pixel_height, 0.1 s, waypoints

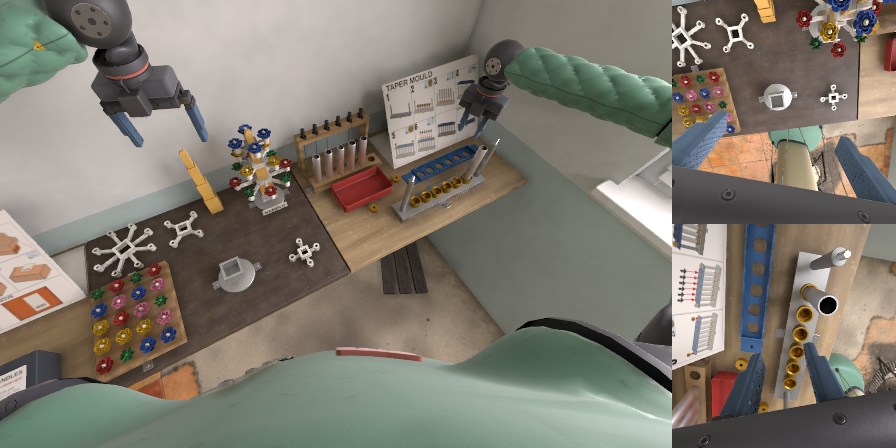R 405 596 699, 0 100 0, 77 0 -64, 40. L -312 376 423, 0 100 0, 99 0 12, 110. Base. Camera 840, 0 85 52, 100 0 0

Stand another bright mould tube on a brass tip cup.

R443124251501500500500 L169136465500500500500 B500500500
